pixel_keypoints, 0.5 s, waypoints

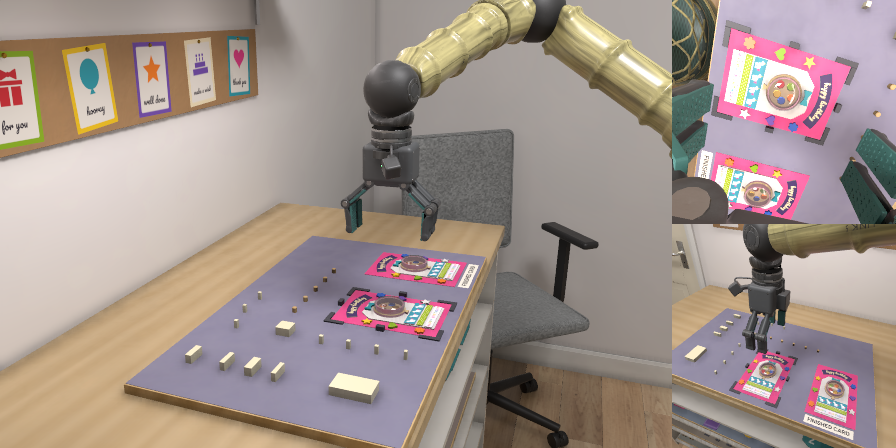R 89 14 1028, 2 95 31, -93 -10 35, 112. Camera 498, -1 -95 -31

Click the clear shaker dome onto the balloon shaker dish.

R554390495592503495515492496
